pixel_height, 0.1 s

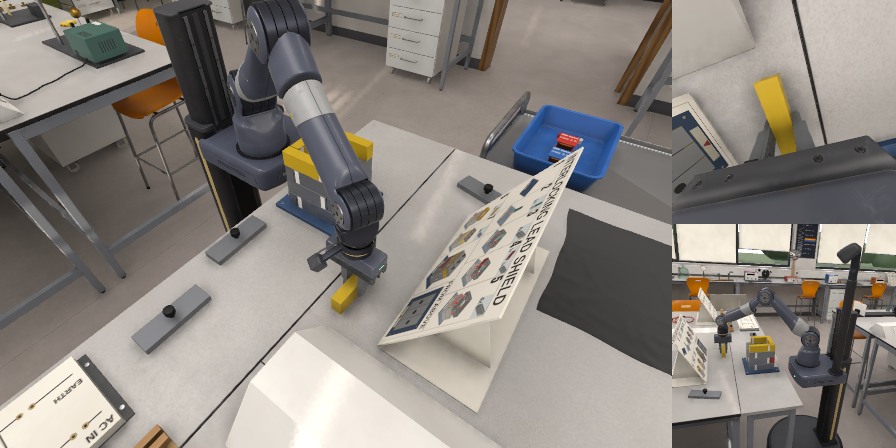R 21 621 425, -1 100 0, -78 -1 63, 25. Base. Camera 644, -2 72 70, 100 3 0

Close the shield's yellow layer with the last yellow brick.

R354275053500500500475 B500500500
